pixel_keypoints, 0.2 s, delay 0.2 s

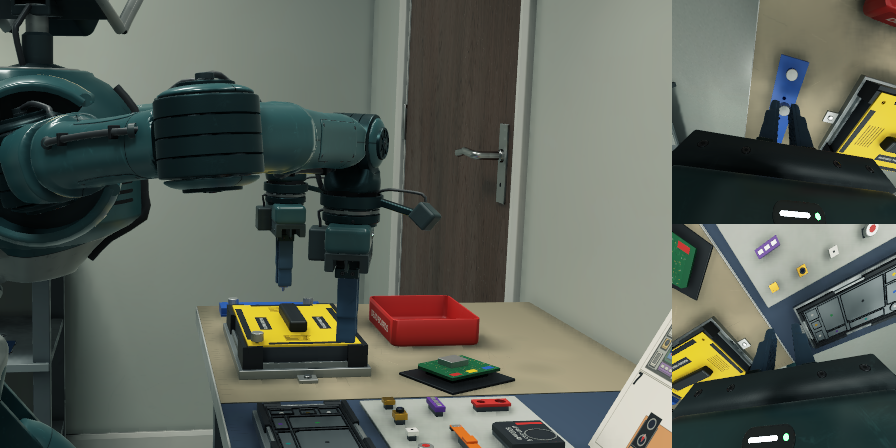R 12 116 1123, -4 99 14, -8 13 -99, 23. L -83 84 1596, -3 99 15, 21 15 -96, 14. Base. Camera 371, 3 -99 -14

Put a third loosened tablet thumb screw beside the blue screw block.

R518497496516650496513662495 L449473500449587502446581498 B500500500
